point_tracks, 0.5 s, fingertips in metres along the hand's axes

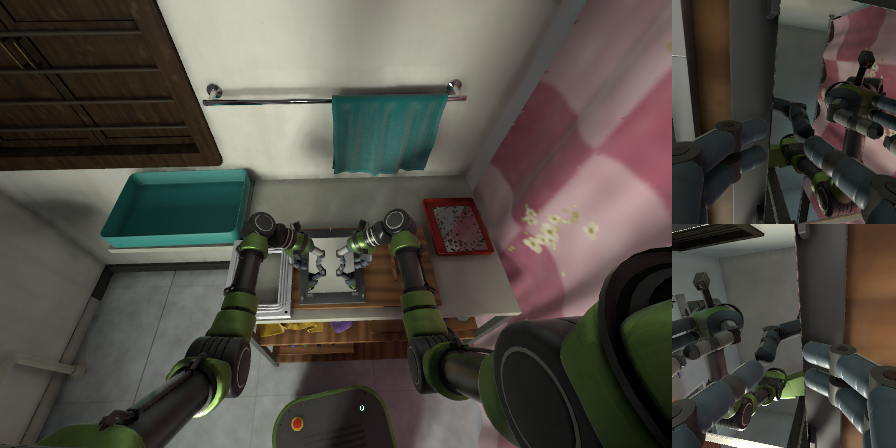R 48 122 936, -26 57 78, 96 13 23, 30, tips 0 -24 145, 12 23 146, -12 23 147. L -82 125 935, 26 55 79, 97 -18 -19, 27, tips 0 24 146, 12 -21 146, -12 -20 146. Base. Head -11 54. Camera 1662, 0 -58 -81
0: (362.1, 241.4, 0.842)
1: (342.4, 259.8, 0.930)
2: (357.0, 261.2, 0.941)
3 thumb: (0.000, -0.024, 0.145)
4 index: (0.012, 0.023, 0.146)
5 middle: (-0.012, 0.023, 0.147)
10: (296.4, 243.1, 0.840)
11: (316.8, 260.3, 0.931)
12: (303.0, 262.5, 0.940)
13 thumb: (0.000, 0.024, 0.146)
14 index: (0.012, -0.021, 0.146)
15 middle: (-0.012, -0.020, 0.146)
base: (0.000, 0.000, 0.000)
head: (-0.200, 0.949)

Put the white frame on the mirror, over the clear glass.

0: (370.2, 234.9, 0.819)
1: (345.1, 253.3, 0.900)
2: (359.5, 255.8, 0.917)
5 middle: (-0.012, 0.023, 0.146)
10: (287.5, 237.2, 0.816)
11: (313.8, 254.1, 0.900)
12: (299.7, 257.4, 0.914)
14 index: (0.012, -0.023, 0.146)
15 middle: (-0.012, -0.022, 0.146)
